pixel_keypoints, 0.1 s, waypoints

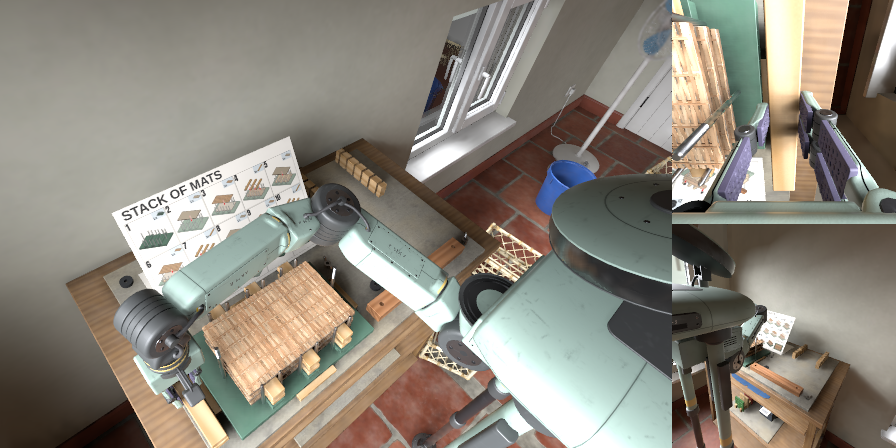R -270 288 720, -11 64 76, -74 46 -49, 29. Base. Camera 891, 11 -65 -76

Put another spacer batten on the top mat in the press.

R334674437354714435343725454 B500500500
